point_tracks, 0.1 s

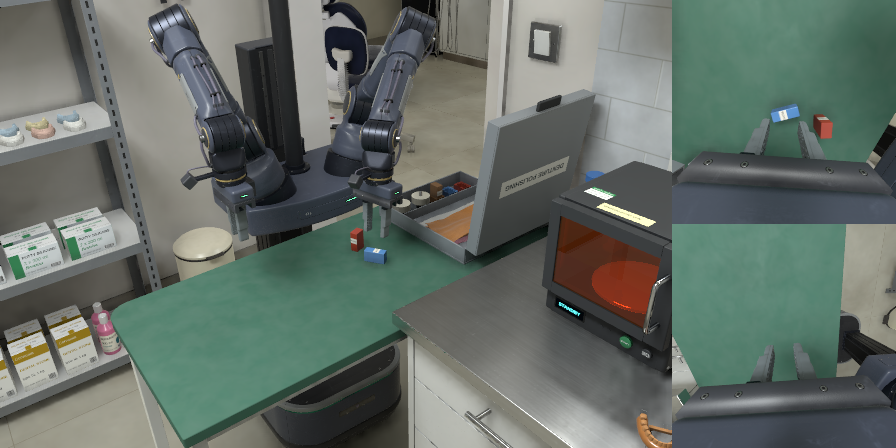R -207 16 1336, 7 87 48, -54 -37 76, 27. L 95 11 1454, 0 91 42, -73 -29 62, 40. Base. Camera 804, -6 -87 -48
0: (230.4, 180.1, 1.278)
1: (243.4, 234.9, 1.318)
2: (234.2, 226.5, 1.353)
10: (376.8, 179.8, 1.404)
11: (365.7, 224.1, 1.473)
12: (385.3, 231.6, 1.436)
base: (0.000, 0.000, 0.000)

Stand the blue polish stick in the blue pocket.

10: (380.5, 180.9, 1.406)
11: (367.4, 224.8, 1.474)
12: (384.3, 233.8, 1.432)
